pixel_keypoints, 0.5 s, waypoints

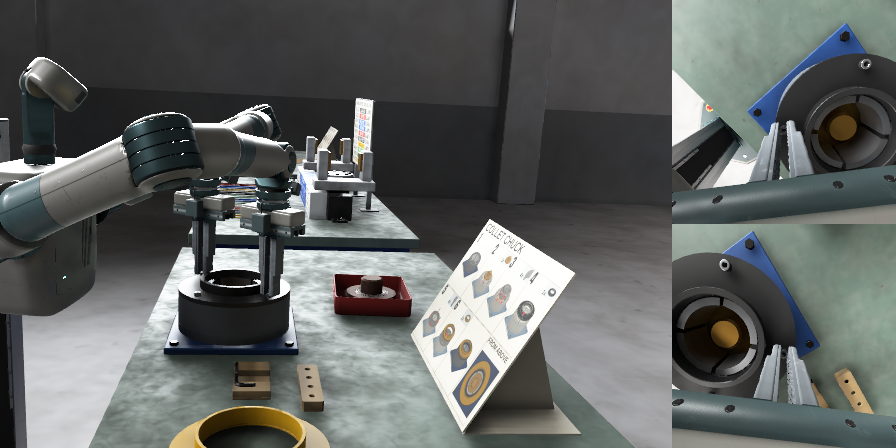R -132 130 1365, -5 98 20, 83 15 -54, 11. L -289 98 1488, -5 98 21, 90 14 -42, 11. Base. Camera 520, 5 -98 -20

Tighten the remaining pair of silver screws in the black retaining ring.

R436508500436593500432597499 L368485499365567496369563501 B500500500
